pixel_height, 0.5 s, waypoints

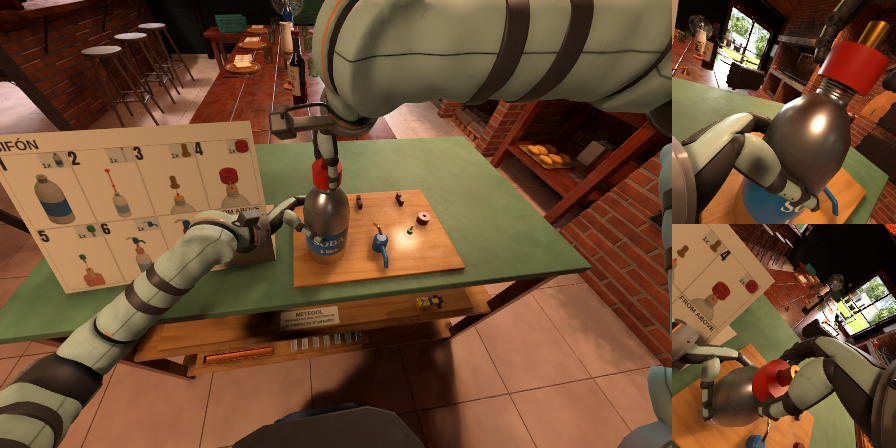R -6 222 306, 0 100 -1, -24 1 97, 56, tips 12 4 105, 21 73 106, 5 73 105. L -14 345 307, 95 31 -7, -7 0 -100, 81, tips 13 11 103, 17 -87 104, 3 -87 105. Base. Camera 465, 3 76 65, 100 -4 0

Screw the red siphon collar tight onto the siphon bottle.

R327169243500382501501t500500500i500500500m500500500 L322218120500500500490t499487502i500518503m500512501 B500500500
